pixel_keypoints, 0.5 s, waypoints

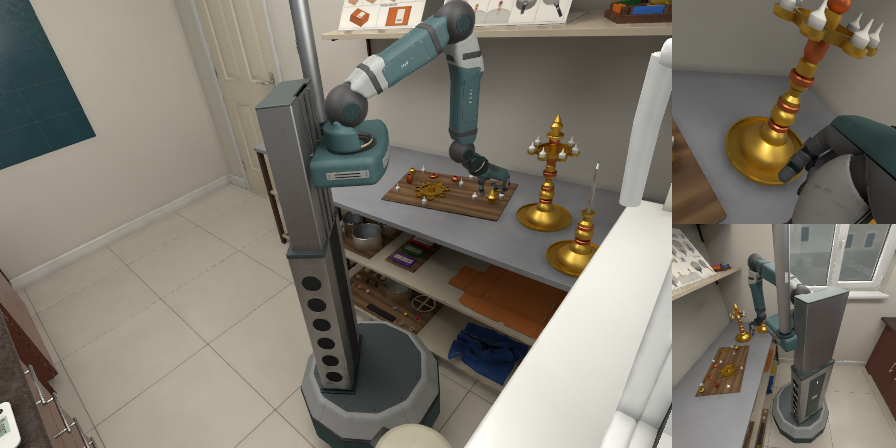R 528 -109 1356, 18 62 76, 98 -6 -19, 30, tips 15 15 124, 15 78 125, 6 43 74. Base. Camera 865, -15 -83 -53

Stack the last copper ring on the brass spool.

R633391617623430605633426615t500500500i500500500m500500500 B500500500
